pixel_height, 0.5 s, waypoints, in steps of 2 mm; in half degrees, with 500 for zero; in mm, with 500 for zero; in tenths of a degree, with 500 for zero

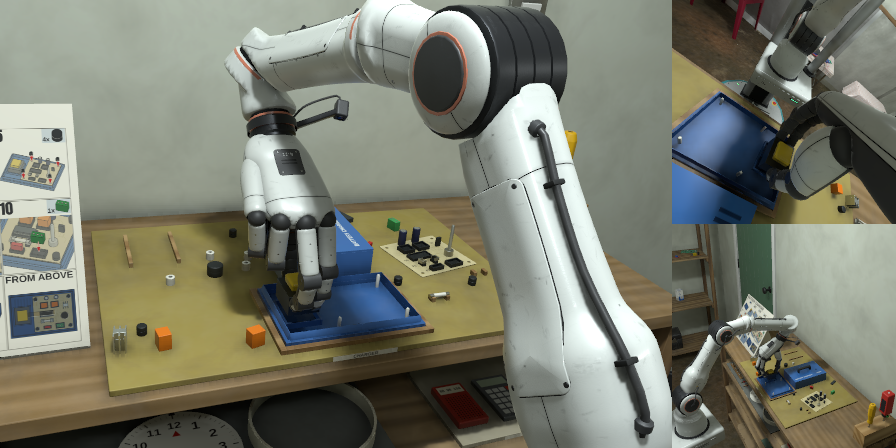R -11 427 758, 0 100 -1, 37 -1 -93, 48, tips 22 33 176, 33 103 178, 9 103 178, -14 60 79, -31 60 72. Base. Camera 1310, 4 41 91, 100 -9 0

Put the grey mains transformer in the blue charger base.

R297285439500500501485t502526494i499486497m500487496r500500500l501500500 B500500500
